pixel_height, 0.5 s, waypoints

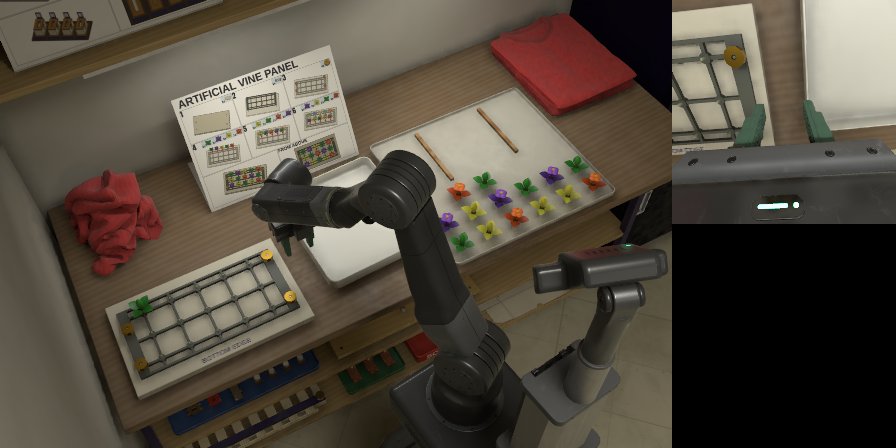R -157 1413 1036, 0 100 0, 89 0 45, 44. Base. Camera 1520, -4 79 61, 100 5 0

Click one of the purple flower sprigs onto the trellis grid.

R381224093500500499500 B500500500
